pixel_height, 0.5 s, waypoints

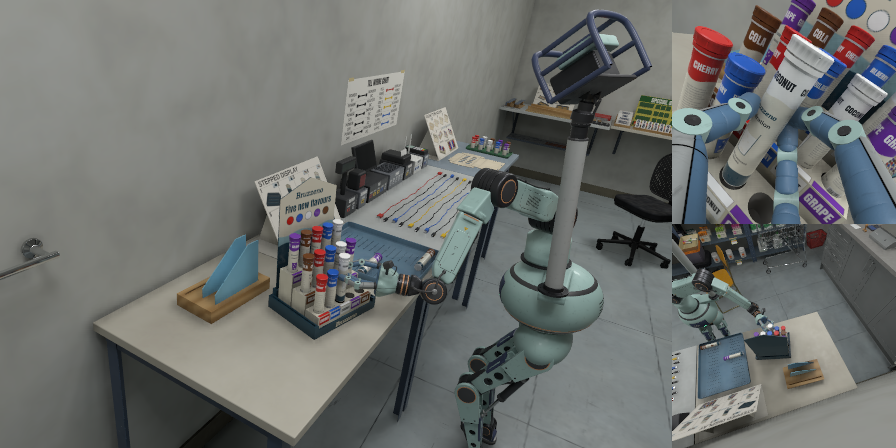R 104 705 1215, -98 -2 19, 19 0 98, 18, tips 0 -29 149, 7 8 148, -7 8 147. Base. Camera 853, 4 41 91, 99 -11 0

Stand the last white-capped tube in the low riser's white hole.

R344282115500500500485t500528488i497483495m505483493 B500500500
